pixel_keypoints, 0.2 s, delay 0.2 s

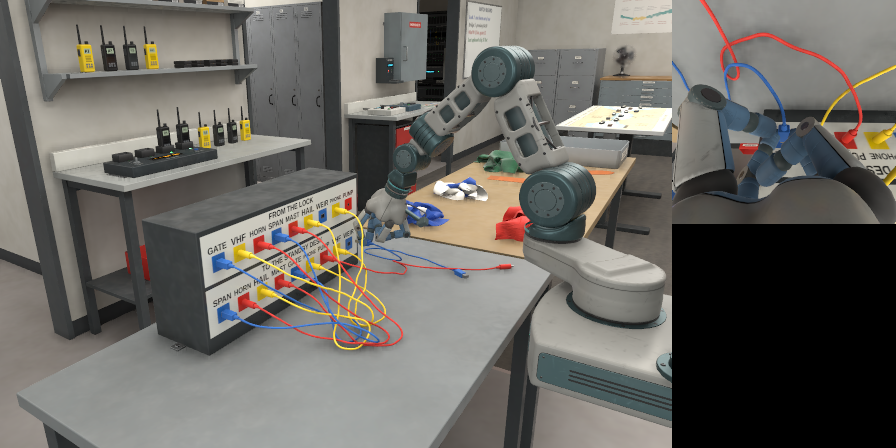R 93 48 1376, -33 78 52, -93 -19 -31, 26, tips 0 -25 127, -23 0 98, 0 20 157, -20 0 157. Base. Camera 571, -2 -95 -31

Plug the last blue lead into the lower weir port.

R545477512532532510522529513t500500500i500500500m500479488r521500488 B500500500
